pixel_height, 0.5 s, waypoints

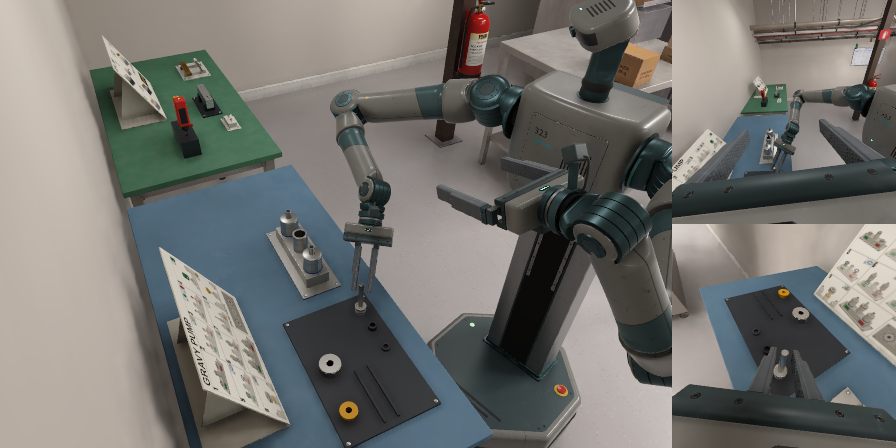R 60 983 883, -15 67 -73, -98 0 20, 28. L 238 499 697, -43 31 85, 88 -9 47, 128. Base. Camera 1076, 0 65 76, 100 1 0

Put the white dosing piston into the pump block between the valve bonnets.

R361287092500500500472 L476178577500500500500 B500500500
